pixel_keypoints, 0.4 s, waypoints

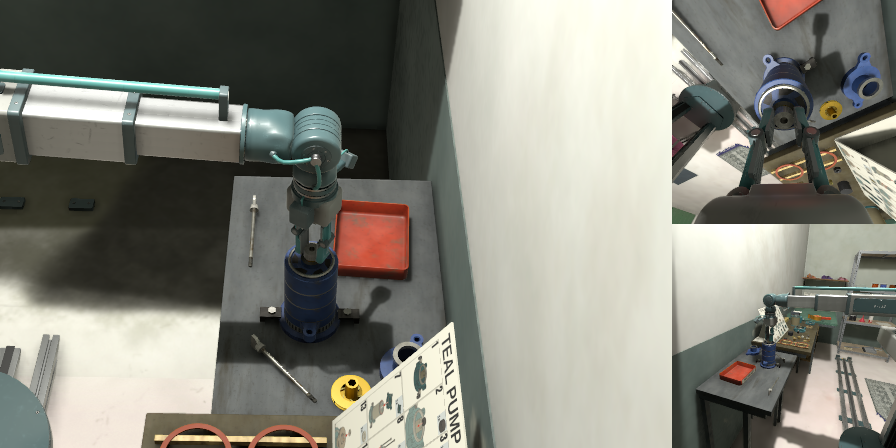R -37 37 1474, -4 68 74, 87 39 -31, 24. Base. Camera 1252, 4 -68 -73

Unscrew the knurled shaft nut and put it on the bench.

R478452499470535492482529506 B500499500
